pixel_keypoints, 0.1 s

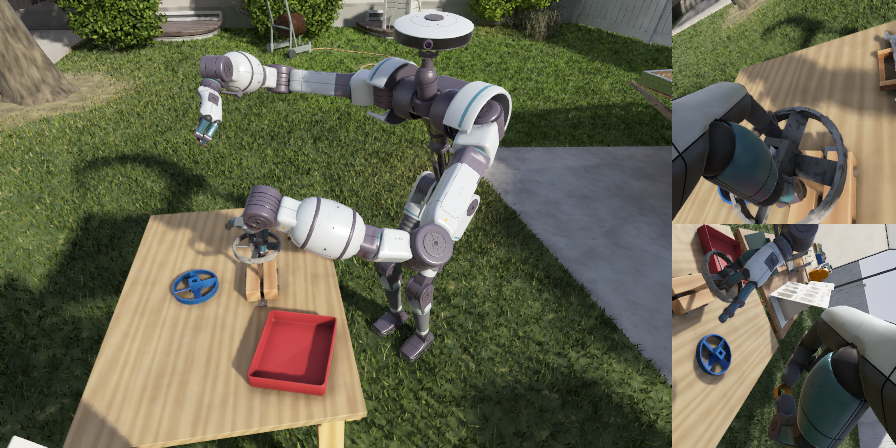R -437 -257 1266, -51 82 26, 38 48 -79, 5, tips 24 39 133, 27 72 136, 9 56 78. L -237 78 1179, 0 80 59, 66 44 -61, 81, tips 27 -35 156, 31 -85 156, 6 -189 126. Base. Camera 1786, 1 -81 -59

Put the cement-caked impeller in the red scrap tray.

R378327501362376498363379503t501508496i502492495m500500500 L413484496427544500410524492t500483496i499508499m500500500 B500500500
